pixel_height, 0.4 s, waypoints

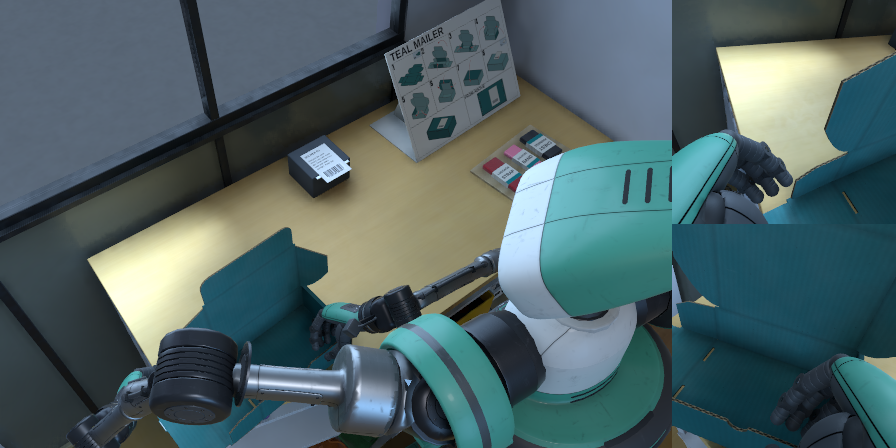R -27 1108 569, -32 89 -32, -66 4 75, 18, tips 15 33 123, 21 63 125, 4 67 125, -13 65 122, -28 67 109. L -305 1105 481, 60 76 26, 54 -13 -83, 48, tips 15 -16 124, 21 -78 125, 4 -78 125, -12 -79 122, -28 -81 109. Base. Camera 1205, 0 78 62, 100 0 0

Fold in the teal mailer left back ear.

R320362053500500500494t500501502i500497501m500495500r500493500l501493500 L184375067500499501515t500508500i500493500m500493500r500493500l500494500 B500500500
